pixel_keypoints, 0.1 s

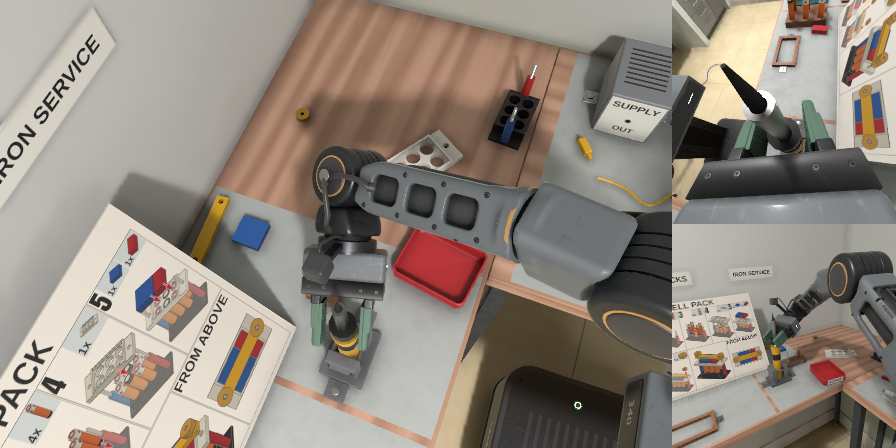R 6 133 659, -6 100 7, -99 -7 12, 43. Camera 828, -8 -41 -91

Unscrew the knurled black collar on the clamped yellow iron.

R531520494529676496477647507
